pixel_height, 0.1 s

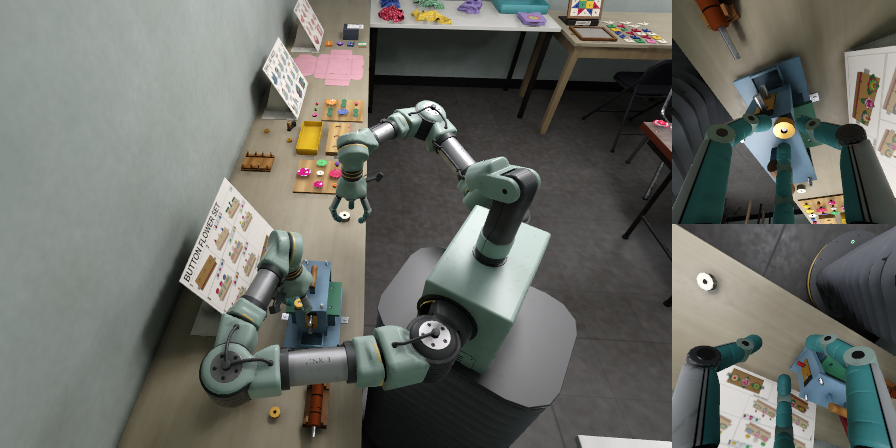R 45 820 877, 1 100 2, -8 2 -100, 57, tips 0 -37 147, 31 18 147, -32 19 147. L -98 881 605, 6 99 11, -99 7 -10, 33, tips 0 24 147, 21 -12 147, -21 -12 147. Base. Camera 1056, 0 70 71, 100 0 0

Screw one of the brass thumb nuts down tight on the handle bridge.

R350213235500500500501i500500500m500500500 L298300172496431492499t500500500i500500500m500500500 B500500500
